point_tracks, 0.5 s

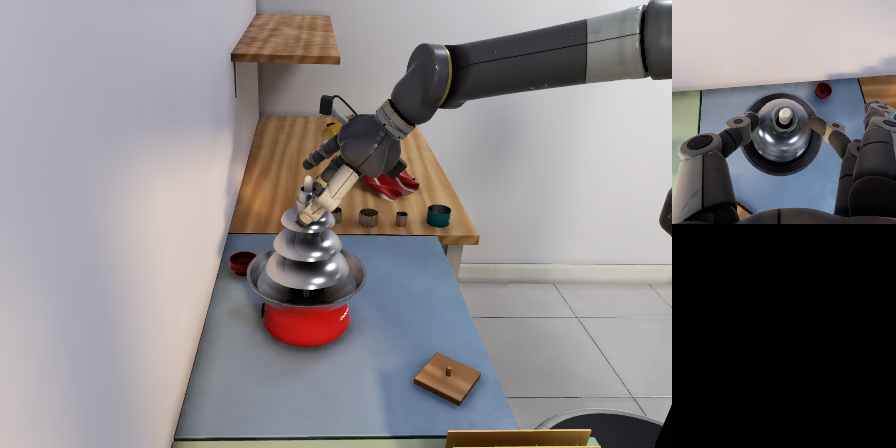R -38 -37 910, -66 62 41, 11 -47 88, 69, tips 0 -46 176, 30 110 169, 0 46 178, -30 109 169. Base. Camera 628, 4 -89 -46
0: (362.0, 150.5, 0.861)
1: (307.3, 212.6, 0.871)
2: (315.2, 189.0, 0.949)
3: (0.000, -0.046, 0.176)
4: (0.030, 0.110, 0.169)
5: (0.000, 0.046, 0.178)
6: (-0.030, 0.109, 0.169)
base: (0.000, 0.000, 0.000)

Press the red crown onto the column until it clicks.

0: (362.2, 135.2, 0.851)
1: (306.4, 199.7, 0.857)
2: (315.4, 174.3, 0.944)
3: (0.000, -0.052, 0.176)
4: (0.030, 0.121, 0.160)
5: (0.000, 0.050, 0.178)
6: (-0.030, 0.124, 0.158)
